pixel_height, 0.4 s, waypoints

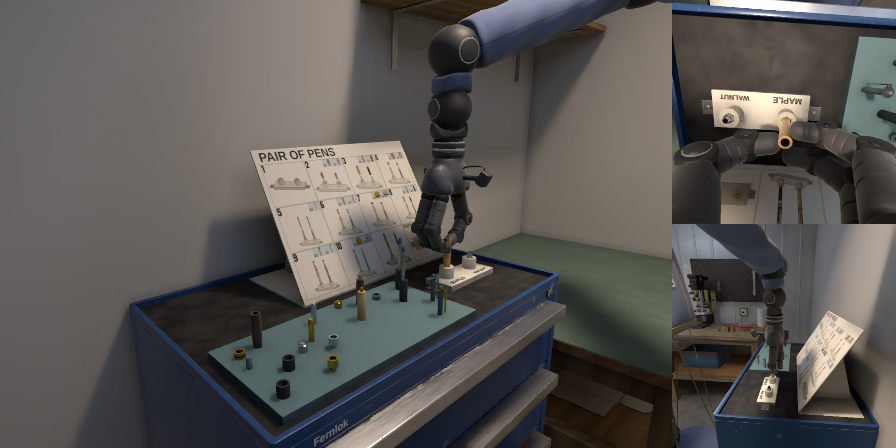R 207 243 797, 0 100 0, -75 0 -66, 4, tips 0 -14 158, 15 15 161, -15 9 159. Base. Camera 312, -1 23 97, 100 2 0

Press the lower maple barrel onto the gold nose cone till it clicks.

R443250063500500500496t500508496i500491496m500495498 B500500500
